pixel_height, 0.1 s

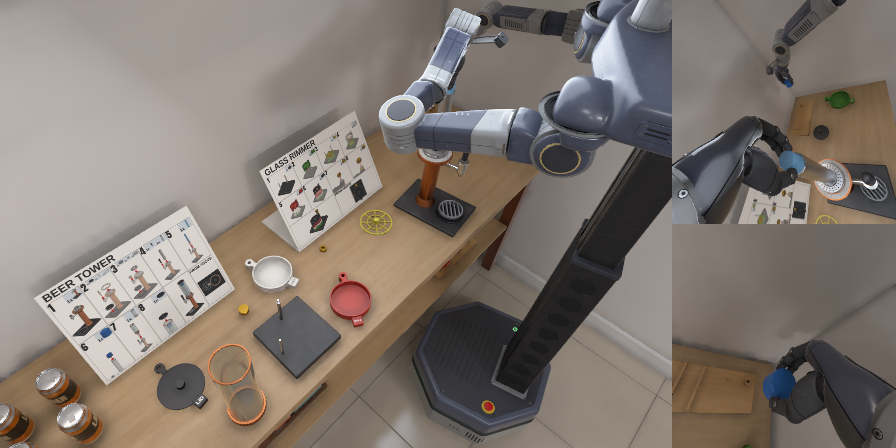R 445 897 1597, 0 100 0, -39 0 92, 36, tips 15 20 124, 25 71 125, 6 72 125, -11 43 56, -22 42 51. L 315 702 1128, 1 100 1, -13 1 -99, 22, tips 16 -27 124, 24 -64 125, 6 -64 125, -10 -43 56, -22 -42 51. Base. Camera 1196, 0 76 65, 100 0 0

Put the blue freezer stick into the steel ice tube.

R454056300500500500485t506541484i496478492m500479492r500500500l501499501 L449083483500500500485t501483495i499510497m500508497r500500500l500500500 B500500500
